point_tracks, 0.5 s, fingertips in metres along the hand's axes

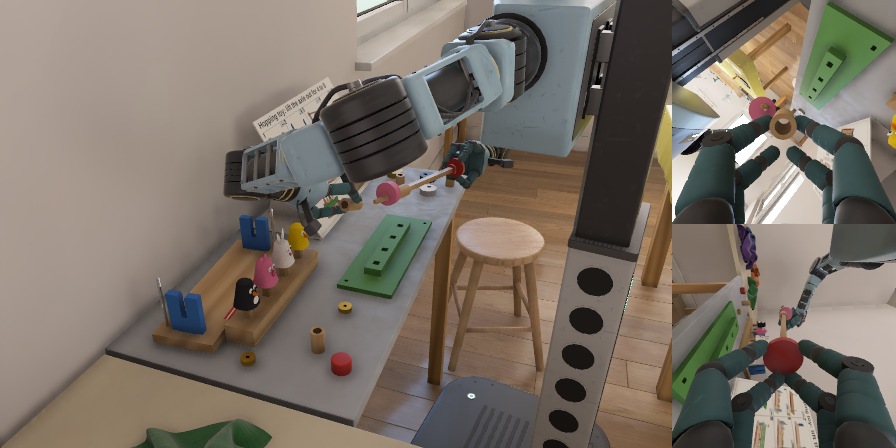R 265 -129 1252, -62 26 -74, 4 -93 -36, 28, tips 19 -23 130, 19 21 130, -19 5 130, -19 -4 131. L 16 -52 998, 68 9 73, -67 48 57, 18, tips 19 17 130, 19 -18 131, -19 -12 129, -19 10 128. Base. Camera 631, -3 -88 -47
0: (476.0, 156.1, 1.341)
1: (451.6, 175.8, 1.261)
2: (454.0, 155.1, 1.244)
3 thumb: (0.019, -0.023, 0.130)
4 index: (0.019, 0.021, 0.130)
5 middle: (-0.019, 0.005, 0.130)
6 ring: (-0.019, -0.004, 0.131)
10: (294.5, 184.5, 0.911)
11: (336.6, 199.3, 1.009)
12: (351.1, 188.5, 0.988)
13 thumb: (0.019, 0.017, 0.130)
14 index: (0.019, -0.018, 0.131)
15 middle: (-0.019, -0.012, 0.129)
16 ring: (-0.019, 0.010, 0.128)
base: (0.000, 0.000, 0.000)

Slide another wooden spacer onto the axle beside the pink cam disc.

0: (475.8, 156.2, 1.341)
1: (451.8, 172.5, 1.259)
2: (453.4, 158.4, 1.247)
3 thumb: (0.018, 0.010, 0.114)
4 index: (0.024, -0.027, 0.090)
5 middle: (-0.019, -0.037, 0.086)
6 ring: (-0.019, 0.041, 0.084)
10: (295.4, 194.5, 0.886)
11: (343.4, 195.0, 0.979)
12: (351.6, 187.9, 0.963)
13 thumb: (0.019, 0.012, 0.129)
14 index: (0.019, -0.010, 0.129)
